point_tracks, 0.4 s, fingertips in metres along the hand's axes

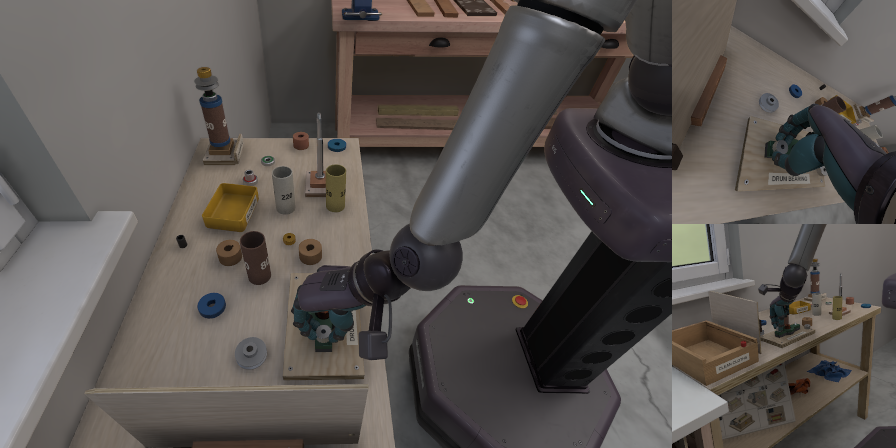R -20 162 569, -2 71 70, -94 -25 22, 16, tips 15 30 124, 23 60 124, 6 61 125, -10 40 63, -21 39 57. Base. Camera 572, 2 -71 -70
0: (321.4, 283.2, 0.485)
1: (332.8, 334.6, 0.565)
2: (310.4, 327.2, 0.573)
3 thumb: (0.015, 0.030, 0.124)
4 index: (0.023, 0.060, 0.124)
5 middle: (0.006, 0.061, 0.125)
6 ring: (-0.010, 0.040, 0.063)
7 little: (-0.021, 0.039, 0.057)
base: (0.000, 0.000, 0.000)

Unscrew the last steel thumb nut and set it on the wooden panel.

0: (321.9, 282.2, 0.485)
1: (329.0, 327.6, 0.572)
2: (316.2, 332.6, 0.566)
3 thumb: (0.018, 0.055, 0.115)
4 index: (0.022, 0.053, 0.122)
5 middle: (0.006, 0.050, 0.120)
6 ring: (-0.010, 0.040, 0.058)
7 little: (-0.020, 0.040, 0.054)
